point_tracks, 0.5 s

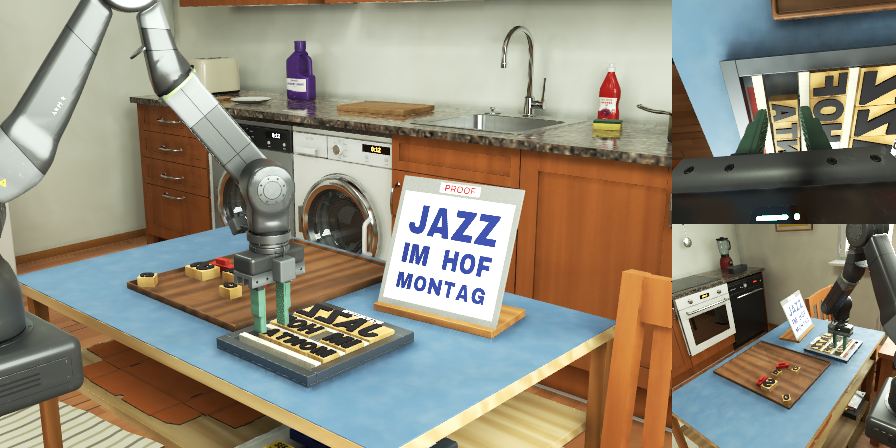R -104 157 1338, 1 97 25, 71 -18 68, 37. Base. Camera 530, -1 -97 -25
0: (268.3, 248.6, 1.308)
1: (257.0, 324.5, 1.318)
2: (283.8, 315.2, 1.357)
base: (0.000, 0.000, 0.000)

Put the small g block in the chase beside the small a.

0: (251.7, 234.6, 1.336)
1: (238.6, 308.9, 1.347)
2: (270.1, 300.3, 1.385)
